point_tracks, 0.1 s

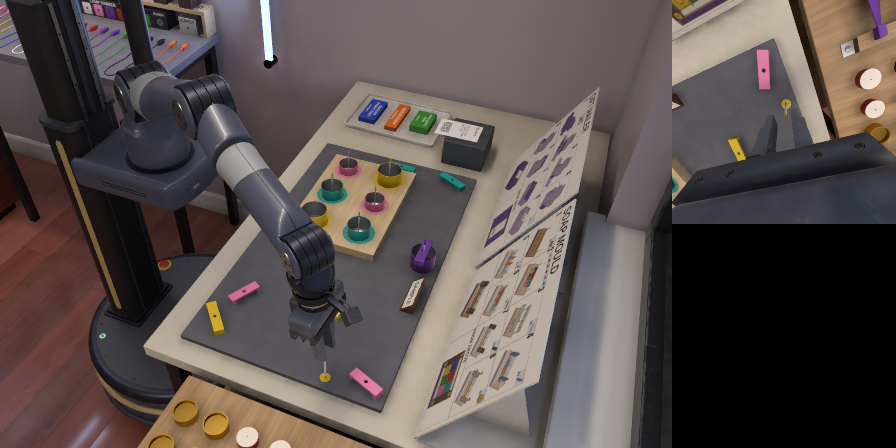R -20 215 1059, 11 78 62, -47 59 -66, 23. Base. Camera 971, 0 -74 -67
0: (314.8, 298.2, 0.984)
1: (329.5, 337.5, 1.073)
2: (317.8, 355.2, 1.045)
base: (0.000, 0.000, 0.000)

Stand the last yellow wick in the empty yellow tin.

0: (314.8, 303.8, 0.994)
1: (329.4, 342.3, 1.082)
2: (317.9, 360.0, 1.054)
